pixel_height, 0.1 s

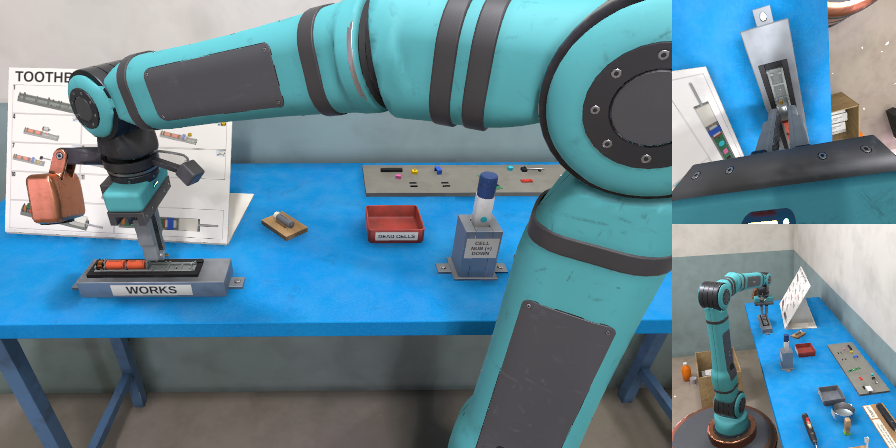R -272 388 561, 0 100 0, 1 0 -100, 13. Camera 460, 0 53 85, 100 0 0

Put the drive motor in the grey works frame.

R154251064500500500487
